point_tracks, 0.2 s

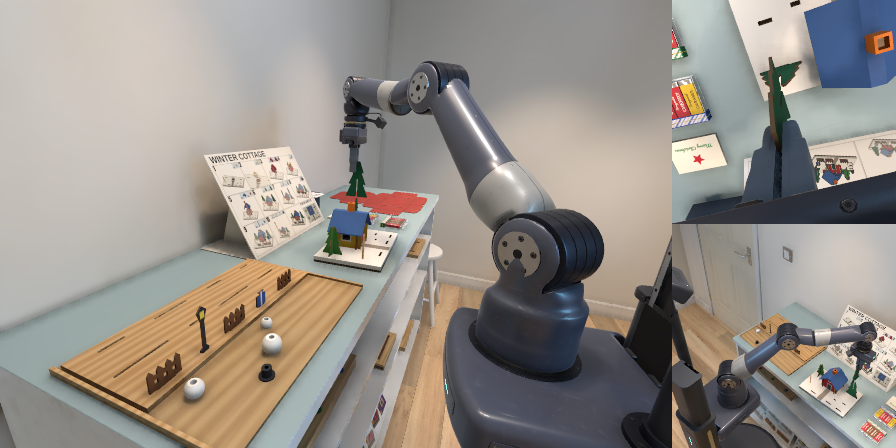R 54 -173 1002, -4 95 30, -32 27 -91, 2. Base. Camera 356, 3 -95 -30
0: (354.6, 126.6, 0.966)
1: (353.5, 166.7, 1.012)
2: (351.5, 167.5, 0.992)
base: (0.000, 0.000, 0.000)

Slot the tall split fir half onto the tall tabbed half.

0: (354.9, 129.0, 0.969)
1: (353.8, 169.0, 1.013)
2: (352.0, 169.8, 0.995)
